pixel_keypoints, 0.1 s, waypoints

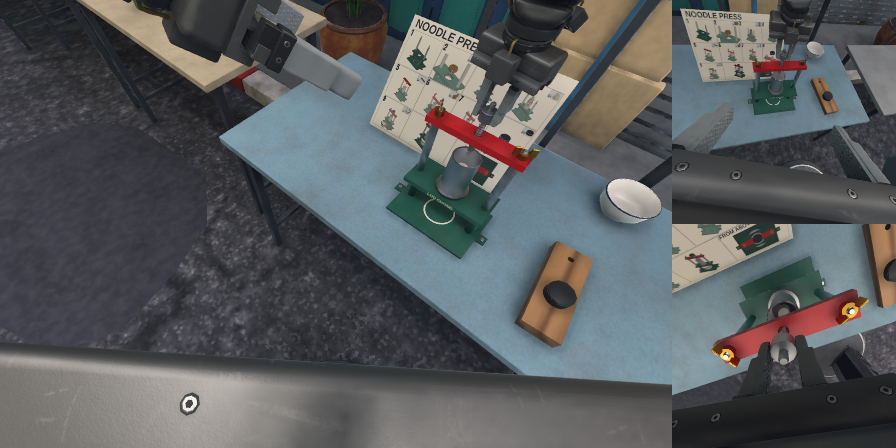R 262 -191 533, 0 52 85, 64 66 -40, 27. L -20 -161 283, 69 5 72, 45 75 -48, 110. Base. Camera 670, 0 -52 -85

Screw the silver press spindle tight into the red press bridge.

R686228503649328494653340510 L337121497 B500500500
